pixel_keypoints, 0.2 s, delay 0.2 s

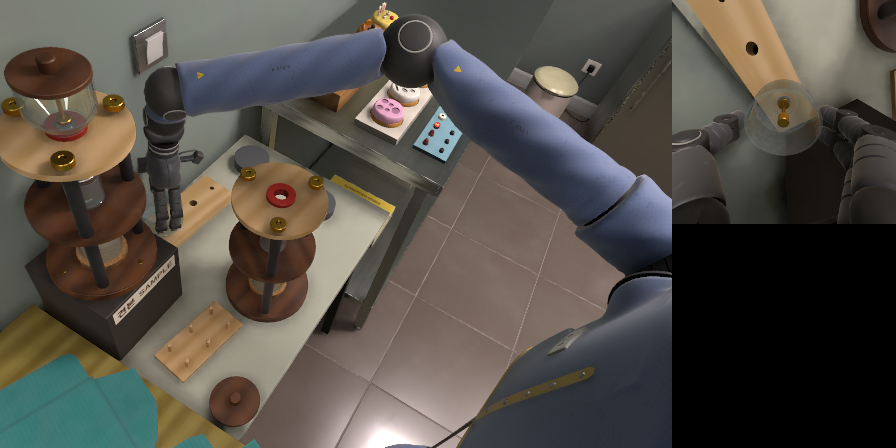R -400 -41 1171, -27 63 73, 40 76 -51, 94, tips 0 -61 177, 15 55 178, -15 56 178. Camera 1816, 18 -61 -77

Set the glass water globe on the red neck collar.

R327415497321447493330493501t500519499i500486499m500485499
